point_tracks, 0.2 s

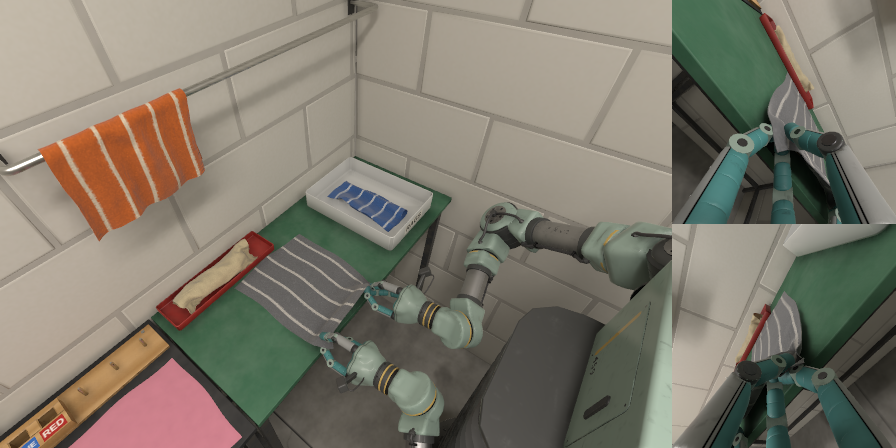R 89 161 923, -77 -29 56, 17 76 63, 6, tips 0 5 144, -14 7 137, -11 -7 144. L -22 266 829, -77 -30 56, -16 -76 -63, 0, tips 0 8 148, 5 -4 147, -5 -5 148. Base. Camera 1625, -3 -70 -72
0: (411.4, 305.7, 0.855)
1: (369.0, 282.5, 0.915)
2: (370.2, 289.2, 0.931)
3: (0.000, 0.005, 0.144)
4: (-0.014, 0.007, 0.137)
5: (-0.011, -0.007, 0.144)
10: (368.2, 365.7, 0.762)
11: (324.5, 336.1, 0.823)
12: (326.1, 341.0, 0.836)
13: (0.000, 0.008, 0.148)
14: (0.005, -0.004, 0.147)
15: (-0.005, -0.005, 0.148)
base: (0.000, 0.000, 0.000)

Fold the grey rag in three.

0: (411.7, 306.1, 0.856)
1: (368.5, 277.6, 0.903)
2: (371.2, 294.2, 0.944)
3: (0.000, 0.029, 0.123)
4: (-0.027, -0.016, 0.116)
5: (0.028, -0.016, 0.111)
10: (368.4, 365.9, 0.762)
11: (322.7, 329.7, 0.807)
12: (328.2, 347.2, 0.852)
13: (0.000, -0.028, 0.121)
14: (-0.031, 0.018, 0.108)
15: (0.033, 0.020, 0.106)
